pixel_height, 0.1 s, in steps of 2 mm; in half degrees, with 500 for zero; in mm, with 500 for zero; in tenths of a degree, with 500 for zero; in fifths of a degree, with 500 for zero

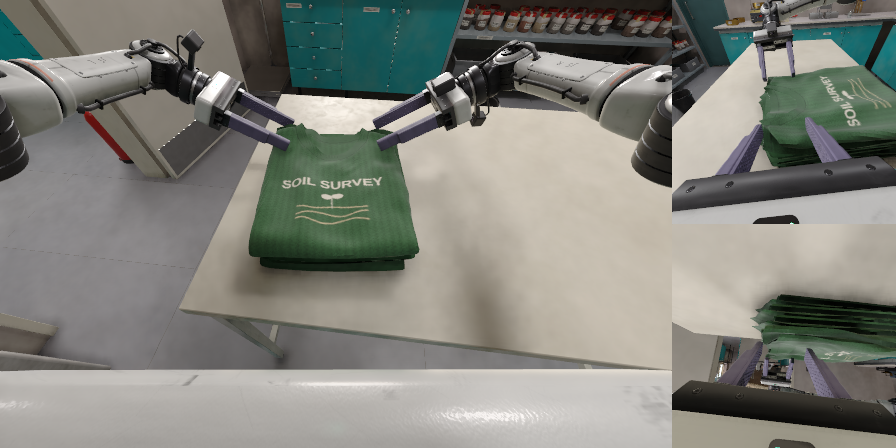R 101 327 480, -87 49 -4, 1 -8 -100, 78. L -112 326 479, 86 50 -4, 0 -8 -100, 78. Base. Head 0 55. Camera 1224, 0 82 57, 100 0 0

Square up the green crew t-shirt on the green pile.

R384130449508501500503 L281130449508500500503 B500500500
